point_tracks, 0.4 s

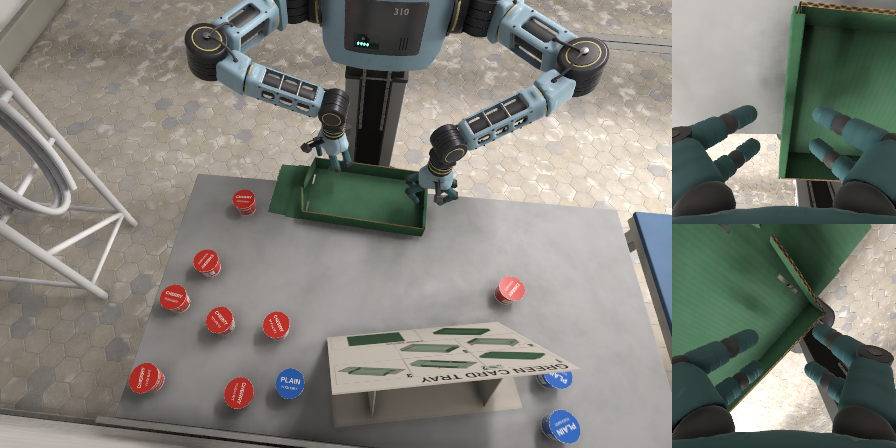R -13 -185 1106, -4 38 92, -51 -80 31, 49, tips 19 -30 119, 19 35 130, -19 28 119, -19 -29 121. L 253 -73 1066, -1 49 87, -100 -9 4, 47, tips 19 32 118, 19 -31 118, -19 -31 118, -19 33 119. Base. Camera 1799, 1 -49 -87
0: (331.9, 133.2, 0.995)
1: (336.7, 167.4, 1.095)
2: (324.6, 149.3, 1.117)
3: (0.019, -0.030, 0.119)
4: (0.019, 0.035, 0.130)
5: (-0.019, 0.028, 0.119)
6: (-0.019, -0.029, 0.121)
10: (436.9, 170.2, 0.961)
11: (414.4, 195.4, 1.067)
12: (438.9, 197.6, 1.064)
13: (0.019, 0.032, 0.118)
14: (0.019, -0.031, 0.118)
15: (-0.019, -0.031, 0.118)
16: (-0.019, 0.033, 0.119)
base: (0.000, 0.000, 0.000)

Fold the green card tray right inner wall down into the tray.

0: (293.9, 121.5, 1.006)
1: (309.7, 156.3, 1.098)
2: (294.3, 146.1, 1.122)
3: (0.018, -0.028, 0.113)
4: (0.019, 0.029, 0.112)
5: (-0.019, 0.028, 0.112)
6: (-0.019, -0.028, 0.112)
10: (435.4, 168.7, 0.956)
11: (407.3, 199.3, 1.054)
12: (442.6, 191.4, 1.068)
13: (0.019, 0.050, 0.131)
14: (0.019, -0.050, 0.131)
15: (-0.019, -0.050, 0.131)
16: (-0.019, 0.050, 0.131)
